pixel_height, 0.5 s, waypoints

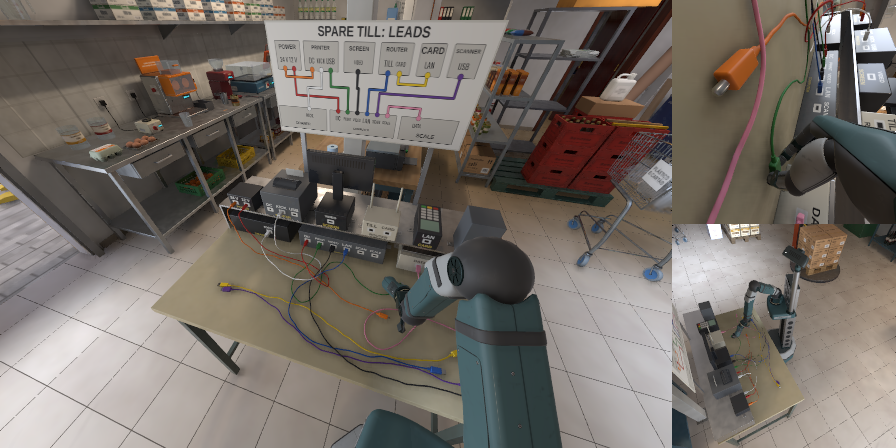R 240 752 480, 53 69 50, -69 0 73, 5, tips 15 31 125, 16 58 126, 7 45 62. Base. Head 32 42. Camera 766, 0 67 74, 100 0 0

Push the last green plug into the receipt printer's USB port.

R396284011515490486495t503515496i502487495m500500500 B500500500
